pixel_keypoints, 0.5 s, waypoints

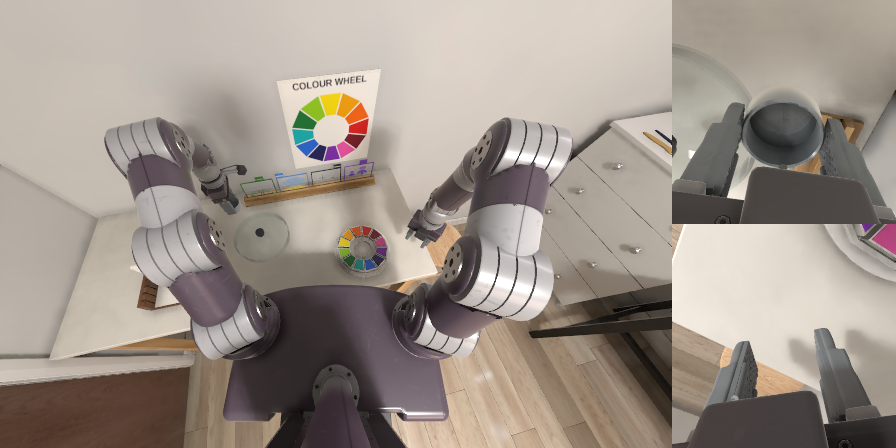R 276 53 769, -1 50 87, -81 -51 28, 46. L -377 -73 802, -1 49 87, -28 -84 47, 59. Base. Head 0 60. Camera 1560, 0 -50 -87

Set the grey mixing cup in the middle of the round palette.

R618476451610516454593497462 L426440494435460492437484497 B500500500
